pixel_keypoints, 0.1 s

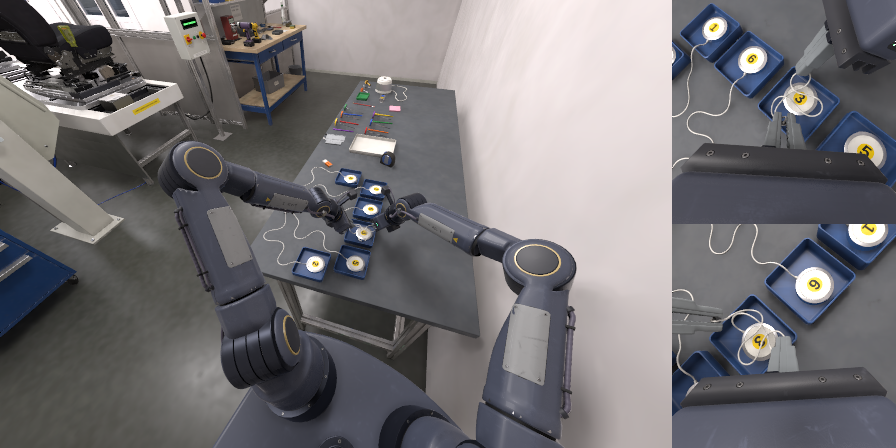R 152 4 852, -29 24 93, 85 -38 37, 0. L 53 0 829, 48 27 83, 36 80 -47, 7. Camera 700, 0 -65 -76

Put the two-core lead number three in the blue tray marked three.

R550494496532509494538504499 L500494509516510511514505504
